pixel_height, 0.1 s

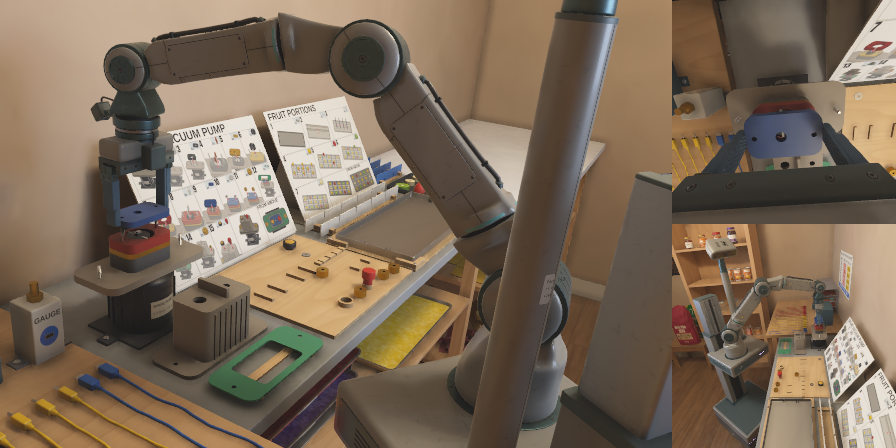R -286 355 926, 0 100 0, 50 0 87, 92. Base. Camera 563, 3 35 93, 100 -9 0

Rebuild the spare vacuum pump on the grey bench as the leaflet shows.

R139210206500500500490 B500500500
